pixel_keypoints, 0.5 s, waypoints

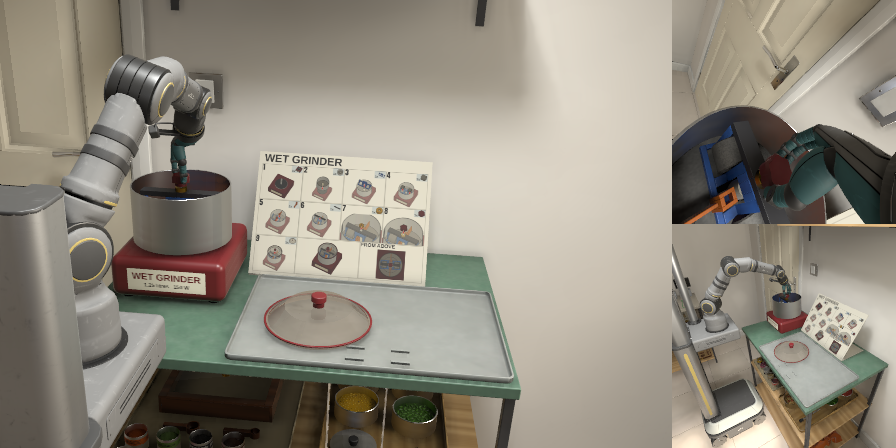R -344 -106 1479, -4 94 34, -36 -33 87, 33, tips 10 16 104, 20 62 105, 6 61 105. Base. Camera 1506, 4 -93 -37

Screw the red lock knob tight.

R343348499338429507352426493t504517496i499491498m499492498 B500500500
